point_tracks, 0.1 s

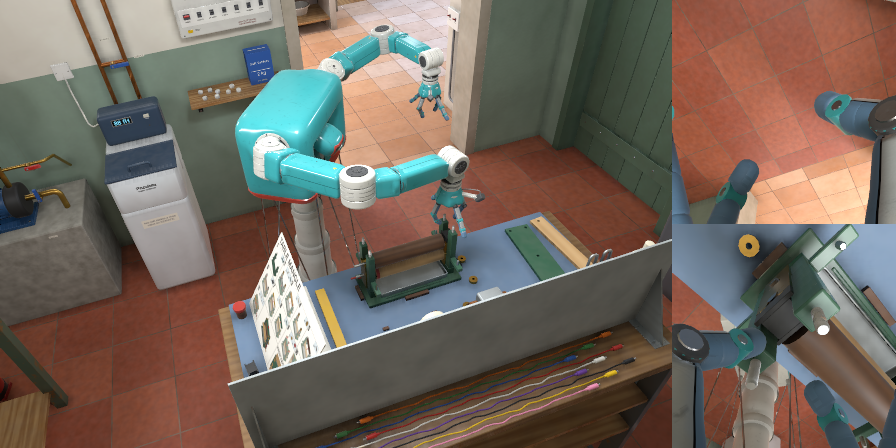R 342 -17 1550, 9 74 67, -94 29 -19, 38, tips 0 -24 121, 95 0 110, 0 28 122, -95 0 110. L 358 -433 1957, 9 73 67, -78 47 -42, 52, tips 0 33 123, 92 0 112, 0 -33 123, -95 0 110. Base. Camera 1292, -8 -73 -67
0: (449.5, 186.7, 1.470)
1: (455.5, 214.7, 1.556)
2: (438.5, 220.2, 1.545)
3: (0.000, -0.024, 0.121)
4: (0.095, 0.000, 0.110)
5: (0.000, 0.028, 0.122)
6: (-0.095, 0.000, 0.110)
10: (429.0, 82.1, 1.876)
11: (421.3, 114.4, 1.942)
12: (434.4, 107.3, 1.972)
13: (0.000, 0.033, 0.123)
14: (0.092, 0.000, 0.112)
15: (0.000, -0.033, 0.123)
16: (-0.095, 0.000, 0.110)
base: (0.000, 0.000, 0.000)

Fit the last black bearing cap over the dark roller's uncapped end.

0: (443.1, 174.1, 1.456)
1: (448.0, 202.2, 1.547)
2: (433.1, 209.4, 1.528)
3: (0.000, -0.023, 0.121)
4: (0.097, 0.000, 0.108)
5: (0.000, 0.022, 0.120)
6: (-0.096, 0.000, 0.109)
10: (429.0, 82.1, 1.877)
11: (421.2, 114.4, 1.942)
12: (434.3, 107.3, 1.972)
14: (0.096, 0.000, 0.108)
16: (-0.097, 0.000, 0.108)
